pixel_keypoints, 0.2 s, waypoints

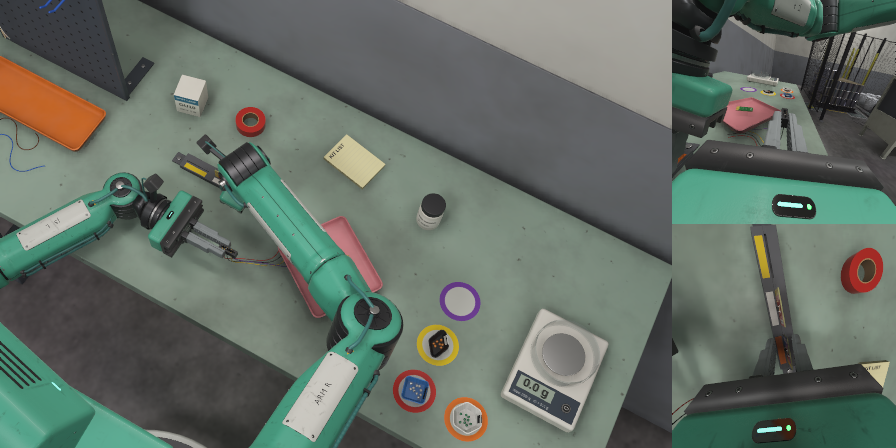R -178 -68 1628, -10 13 99, 48 -86 16, 24. L -209 42 1508, 88 45 -15, -47 79 -40, 9. Camera 1494, 6 -42 -91

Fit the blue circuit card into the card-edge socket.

R409431502404462501415434501 L330489500382540501389527499
